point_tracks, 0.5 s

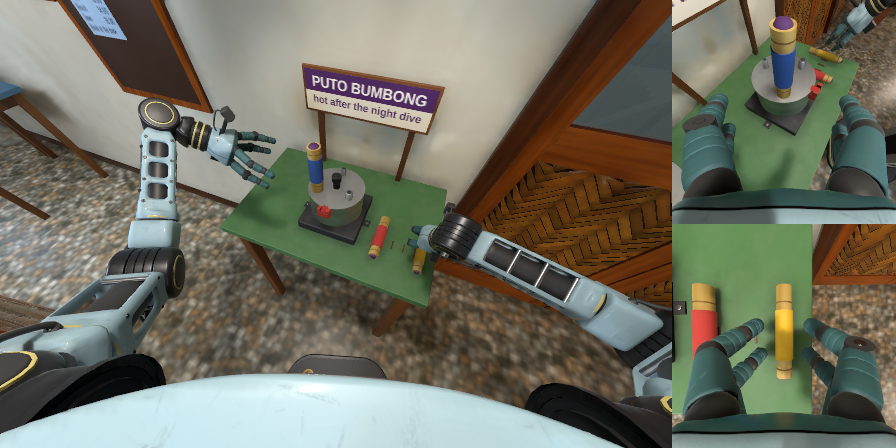R 258 53 629, 17 14 98, 93 31 -21, 40, tips 19 -28 131, 19 28 131, -19 28 131, -19 -28 131. L -174 -160 571, 83 22 52, 14 81 -56, 112, tips 18 66 131, 19 -66 131, -19 -66 131, -19 66 131. Camera 628, 0 -57 -82
0: (439.2, 239.0, 0.512)
1: (416.4, 238.4, 0.635)
2: (438.0, 245.4, 0.623)
3: (0.019, -0.028, 0.131)
4: (0.019, 0.028, 0.131)
5: (-0.019, 0.028, 0.131)
6: (-0.019, -0.028, 0.131)
10: (214.8, 141.1, 0.509)
11: (265.8, 178.5, 0.534)
12: (267.6, 144.5, 0.608)
13: (0.018, 0.066, 0.131)
14: (0.019, -0.066, 0.131)
15: (-0.019, -0.066, 0.131)
16: (-0.019, 0.066, 0.131)

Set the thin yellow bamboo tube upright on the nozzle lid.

0: (438.4, 240.3, 0.515)
1: (416.0, 239.3, 0.638)
2: (437.6, 246.2, 0.625)
3: (0.019, -0.029, 0.131)
